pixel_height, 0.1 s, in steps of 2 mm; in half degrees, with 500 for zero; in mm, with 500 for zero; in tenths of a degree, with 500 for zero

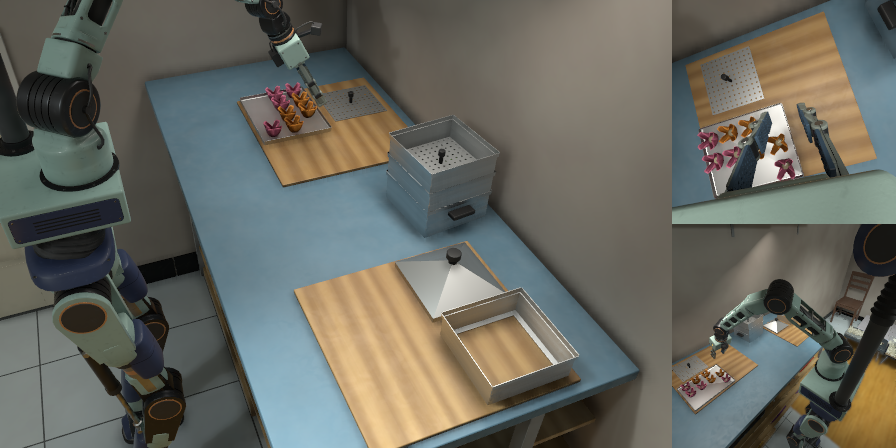R -49 830 1492, 41 90 14, 32 0 -95, 48. Base. Camera 1822, 0 65 76, 100 0 0

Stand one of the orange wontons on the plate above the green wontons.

R302092486500502499500 B500500500
